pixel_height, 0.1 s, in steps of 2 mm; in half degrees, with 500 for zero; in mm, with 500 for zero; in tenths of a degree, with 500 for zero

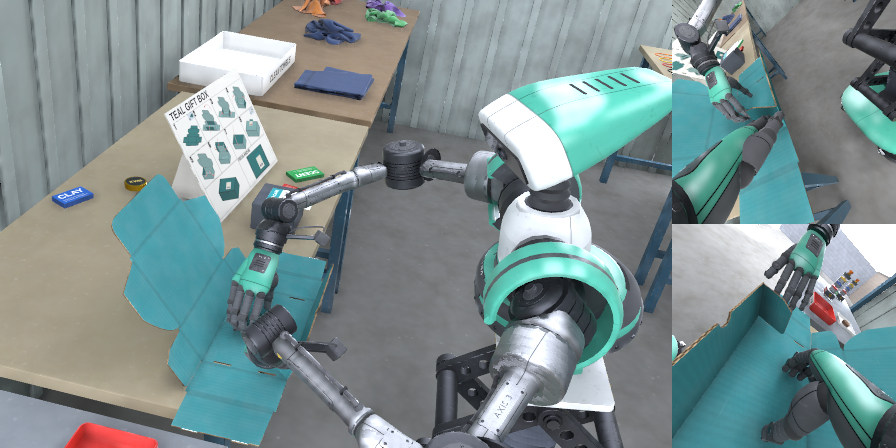R -52 866 1094, -1 100 -1, -30 -1 -95, 79, tips 15 -1 125, 21 93 125, 4 93 125, -13 95 122, -28 95 107. L -7 837 843, -4 99 -13, -4 -13 -99, 29, tips 55 -104 74, 26 -142 99, 4 -153 102, -17 -142 101, -40 -122 85. Base. Camera 1683, 6 50 86, 99 -12 0

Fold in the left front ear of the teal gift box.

R258319404500500499499t501502500m501501501r500500500l500500500 L267385425493516508501t500500500i500498498m500499498r500497496 B500500500
